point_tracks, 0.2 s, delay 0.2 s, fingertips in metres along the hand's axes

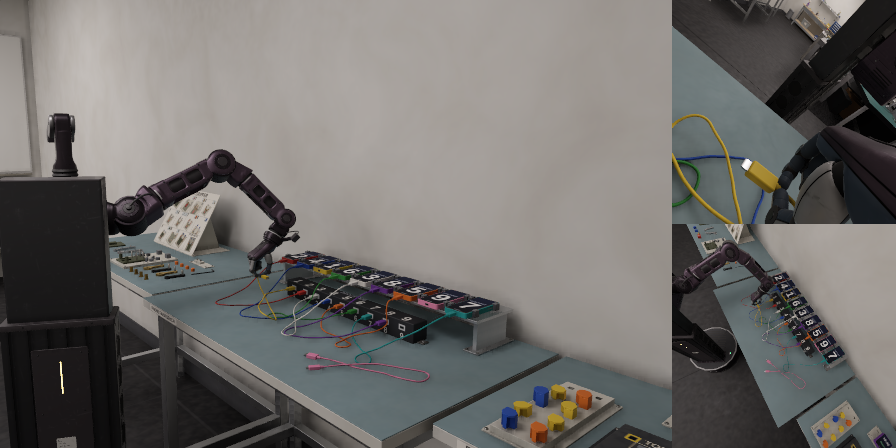R -237 168 1762, -1 99 16, -81 8 -57, 0, tips 15 30 90, 16 42 91, 5 38 53, -8 36 47, -19 35 43. Base. Camera 569, 1 -99 -17
0: (258.9, 239.2, 1.743)
1: (262.0, 276.4, 1.768)
2: (256.3, 277.3, 1.757)
3 thumb: (0.015, 0.030, 0.090)
4 index: (0.016, 0.042, 0.091)
5 middle: (0.005, 0.038, 0.053)
6 ring: (-0.008, 0.036, 0.047)
7 little: (-0.019, 0.035, 0.043)
base: (0.000, 0.000, 0.000)

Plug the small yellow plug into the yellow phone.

0: (265.7, 237.1, 1.752)
1: (267.6, 273.9, 1.780)
2: (264.1, 275.3, 1.762)
3 thumb: (0.016, 0.044, 0.082)
4 index: (0.019, 0.028, 0.081)
7 little: (-0.018, 0.035, 0.043)
